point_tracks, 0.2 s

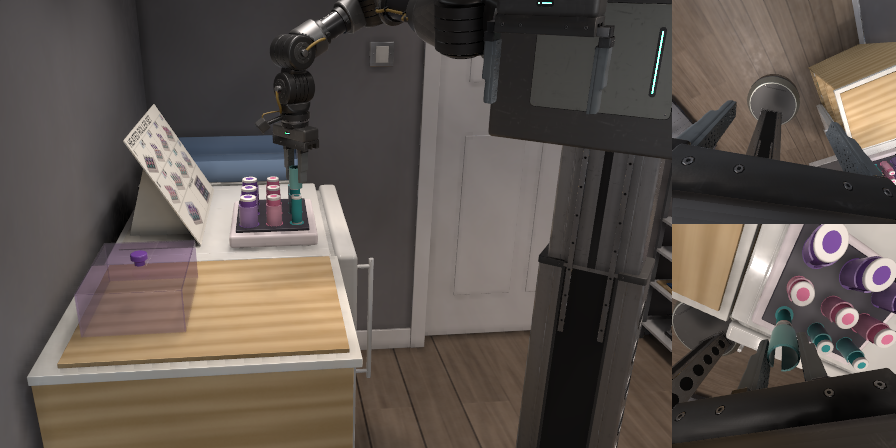R -94 -115 1542, 0 93 36, -72 -25 65, 32. L 241 -149 766, 0 93 37, -85 -19 49, 110. Base. Camera 622, 0 -93 -37
0: (294.2, 124.8, 1.498)
1: (302.8, 177.0, 1.525)
2: (288.1, 172.5, 1.559)
10: (551.7, -11.6, 0.722)
11: (486.1, 91.3, 0.798)
12: (596.9, 102.2, 0.734)
base: (0.000, 0.000, 0.000)

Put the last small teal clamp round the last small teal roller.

0: (294.3, 131.2, 1.504)
1: (298.3, 181.6, 1.541)
2: (292.7, 179.8, 1.554)
10: (551.4, -11.5, 0.722)
11: (485.8, 91.4, 0.798)
12: (596.6, 102.4, 0.734)
